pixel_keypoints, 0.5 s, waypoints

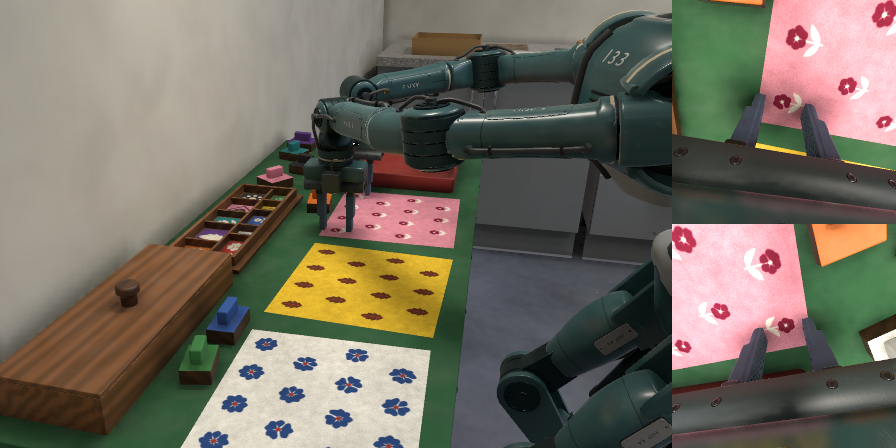R 44 -78 1372, 0 92 40, -98 -9 20, 40. L 1 -1 1198, 1 92 40, 97 8 -21, 40. Base. Camera 490, 0 -92 -40

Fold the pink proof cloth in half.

R520371502 L499414502515506503484502502 B500500500
